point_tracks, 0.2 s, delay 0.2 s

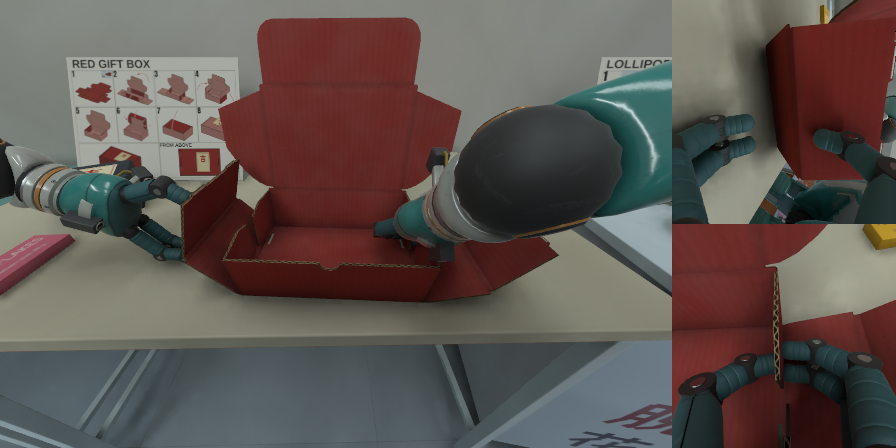R 116 18 361, 3 20 98, 100 2 -3, 0, tips 0 -10 129, 12 5 130, -12 5 130. L -188 12 319, 90 33 29, 43 -64 -64, 51, tips 0 35 132, 12 -34 133, -12 -33 133. Base. Head 0 35. Camera 245, 0 -82 -57
0: (438.9, 217.3, 0.243)
1: (400.8, 233.9, 0.361)
2: (413.3, 234.2, 0.360)
3: (0.000, -0.010, 0.129)
4: (0.012, 0.005, 0.130)
5: (-0.012, 0.005, 0.130)
10: (102.0, 201.8, 0.284)
11: (204.7, 215.2, 0.296)
12: (201.8, 246.0, 0.341)
13: (0.000, 0.035, 0.132)
14: (0.012, -0.034, 0.133)
15: (-0.012, -0.033, 0.133)
base: (0.000, 0.000, 0.000)
head: (-0.001, 0.610)

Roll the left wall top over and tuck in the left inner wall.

0: (438.6, 222.3, 0.245)
1: (400.8, 235.6, 0.363)
2: (413.2, 235.9, 0.363)
3: (0.000, 0.002, 0.123)
4: (0.012, -0.004, 0.124)
5: (-0.012, -0.010, 0.119)
10: (121.2, 182.8, 0.273)
11: (226.3, 192.4, 0.279)
12: (224.3, 226.6, 0.331)
13: (0.000, 0.035, 0.133)
15: (-0.012, -0.034, 0.134)
